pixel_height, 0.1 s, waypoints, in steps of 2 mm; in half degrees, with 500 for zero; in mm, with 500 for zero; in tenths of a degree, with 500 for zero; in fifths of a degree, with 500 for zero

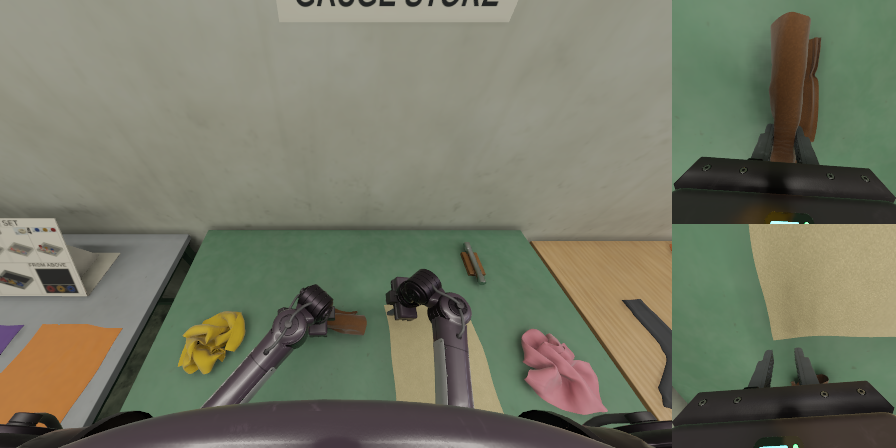R 174 710 272, -17 98 14, -2 14 -99, 30. L -48 718 231, 0 99 13, -2 -13 99, 27. Base. Head 0 49. Camera 1653, 0 75 66, 100 0 0

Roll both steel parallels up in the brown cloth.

R390306471500501500500 L320323467497501500491 B499501500 E499499
